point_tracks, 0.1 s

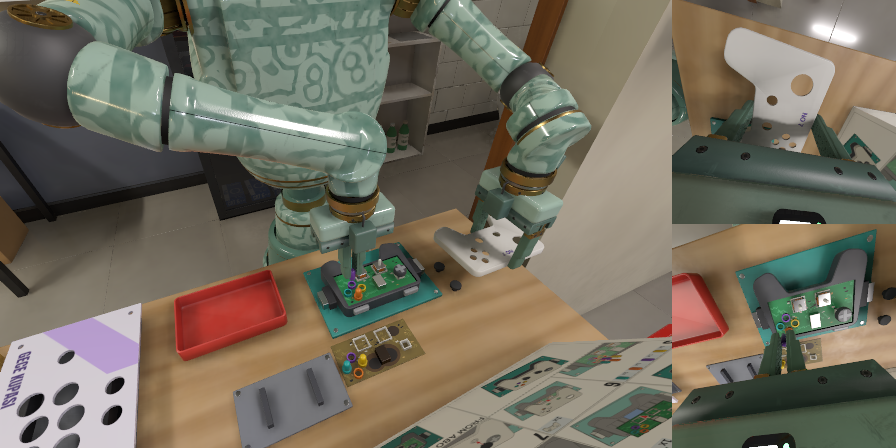R 25 70 517, 2 76 64, 93 -26 27, 8. L 273 34 551, 1 76 65, 39 60 -70, 79. Base. Camera 1302, -2 -76 -65
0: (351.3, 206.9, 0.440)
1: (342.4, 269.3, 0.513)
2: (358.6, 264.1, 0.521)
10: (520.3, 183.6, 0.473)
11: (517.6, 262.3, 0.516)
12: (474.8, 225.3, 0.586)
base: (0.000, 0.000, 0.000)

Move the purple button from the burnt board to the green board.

0: (351.3, 209.8, 0.463)
1: (344.9, 268.1, 0.538)
2: (356.1, 264.5, 0.544)
10: (520.5, 183.6, 0.473)
11: (515.4, 260.3, 0.520)
12: (476.9, 227.0, 0.582)
